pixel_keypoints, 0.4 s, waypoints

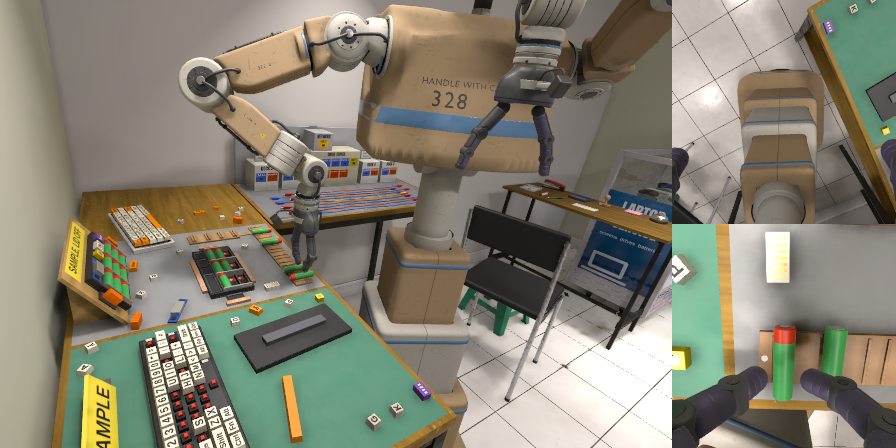R -85 96 873, -11 92 38, -51 -38 77, 21, tips 0 -19 146, 0 19 146. L 281 -99 585, -10 92 38, -99 -6 -14, 126, tips 0 75 146, 0 -74 147. Base. Camera 482, 11 -92 -38

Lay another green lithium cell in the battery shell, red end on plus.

R468506514469577514462565513t500500500i500500500 L689296500625405500706415500 B500500500
